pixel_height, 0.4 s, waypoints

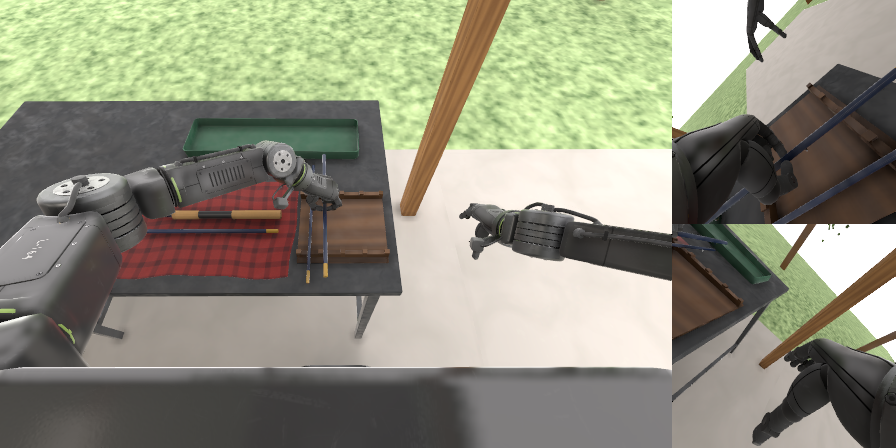R 295 553 303, 0 100 0, -1 0 100, 81, tips 13 -10 103, 18 89 104, 3 90 105, -11 90 102, -24 88 86. L -27 596 397, 0 100 0, -100 0 -8, 0, tips 14 -29 90, 16 -46 91, 6 -37 55, -8 -34 49, -18 -34 44. Base. Head 0 59. Camera 664, 0 86 51, 100 0 0

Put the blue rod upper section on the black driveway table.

R469234111500500500500t500500500i500500500m500500500r500500500l500500500 L297211082499463499501t500496498i500504498m500499499r500498498l501500500 B500500500
